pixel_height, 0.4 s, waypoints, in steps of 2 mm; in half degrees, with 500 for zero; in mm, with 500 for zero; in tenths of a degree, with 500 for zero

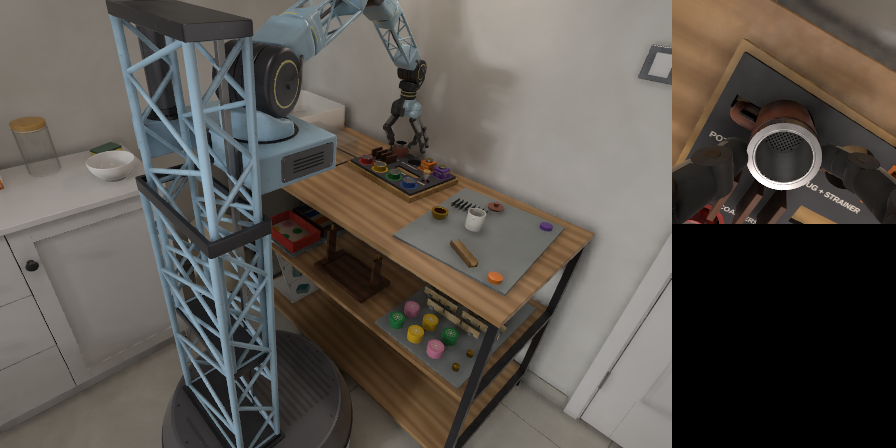R 296 629 1568, 0 100 0, 92 0 -39, 52, tips 0 -39 175, 30 95 176, 0 37 178, -30 95 176. Base. Camera 1499, 3 55 83, 100 -5 0

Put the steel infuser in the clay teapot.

R401142433501500500486t500509498i500500500m500485497r500501500 B500500500
